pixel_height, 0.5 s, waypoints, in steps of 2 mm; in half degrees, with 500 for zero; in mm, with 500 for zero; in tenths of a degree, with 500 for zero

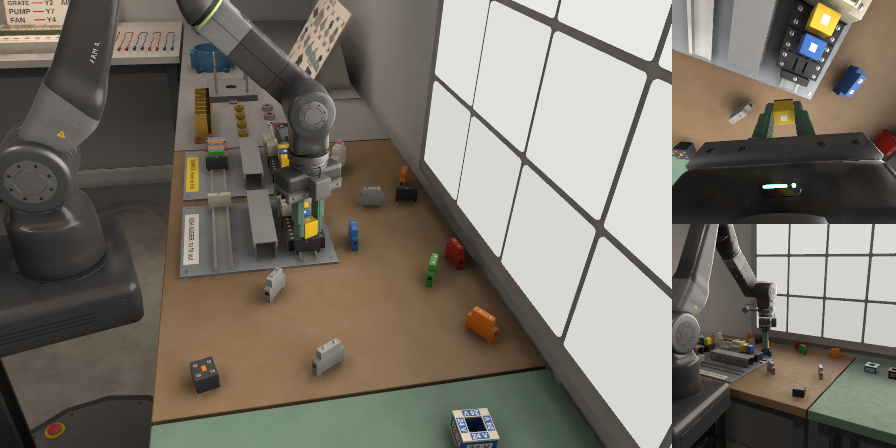R -34 552 857, 0 100 0, 79 0 61, 27. Base. Camera 1494, 2 54 84, 100 -3 0

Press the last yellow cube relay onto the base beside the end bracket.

R305216464500549500473 B500500500
